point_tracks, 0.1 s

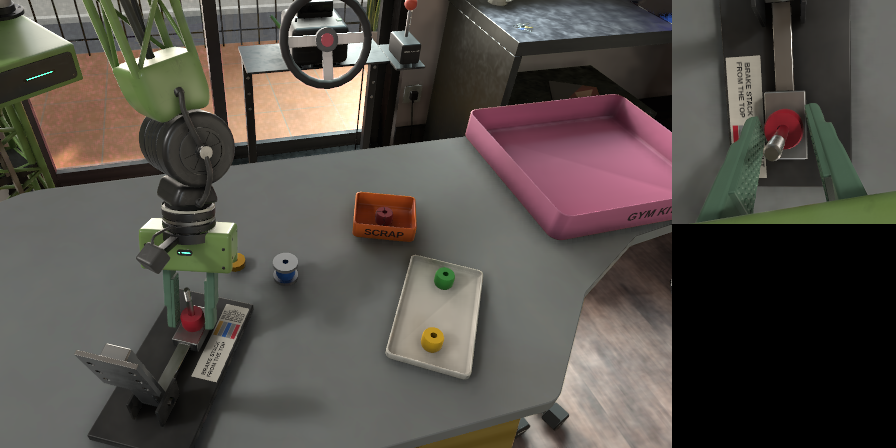R -190 133 693, -6 94 33, -100 -6 -1, 37. Base. Camera 613, 5 -74 -67
0: (188.9, 239.2, 0.654)
1: (213.3, 324.6, 0.694)
2: (170.2, 322.1, 0.693)
base: (0.000, 0.000, 0.000)

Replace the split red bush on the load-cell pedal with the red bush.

0: (188.6, 237.4, 0.650)
1: (215.8, 323.5, 0.690)
2: (167.2, 320.7, 0.690)
